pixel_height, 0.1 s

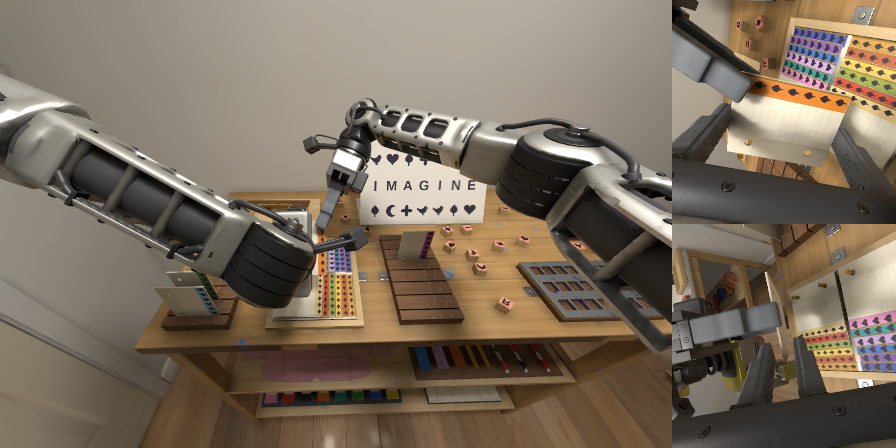R -25 268 319, -39 67 -63, -2 68 73, 20. L -60 297 282, -1 68 73, 1 73 -68, 99. Base. Head -2 40. Camera 430, 0 65 76, 100 0 0

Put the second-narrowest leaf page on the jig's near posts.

R325219166 L302247132500500500495 B500500500
